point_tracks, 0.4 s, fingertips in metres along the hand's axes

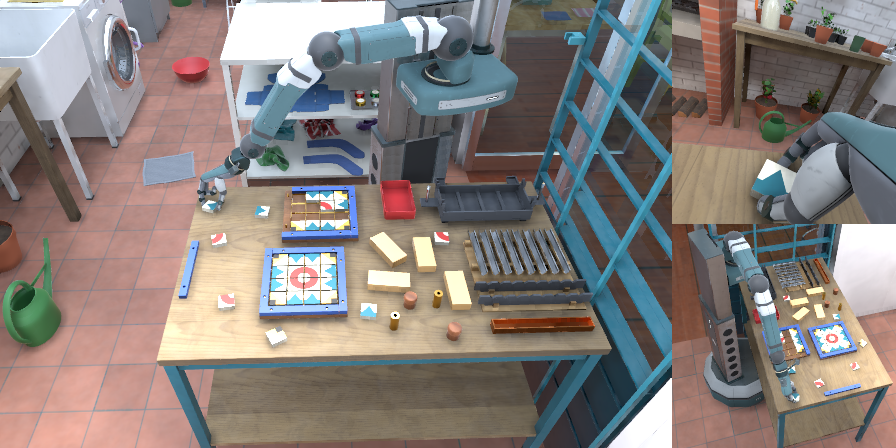R -392 -63 1570, -17 93 32, -93 -26 26, 22, tips 15 20 124, 15 70 126, 6 44 68. Base. Camera 1067, 0 -72 -70
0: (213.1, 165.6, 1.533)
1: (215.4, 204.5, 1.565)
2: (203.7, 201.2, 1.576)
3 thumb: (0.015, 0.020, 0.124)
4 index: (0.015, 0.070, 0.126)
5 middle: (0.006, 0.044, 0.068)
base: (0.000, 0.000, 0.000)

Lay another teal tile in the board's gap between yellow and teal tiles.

0: (226.5, 159.0, 1.505)
1: (228.5, 198.1, 1.540)
2: (220.7, 196.3, 1.548)
3 thumb: (0.015, 0.027, 0.123)
4 index: (0.016, 0.062, 0.124)
5 middle: (0.006, 0.045, 0.064)
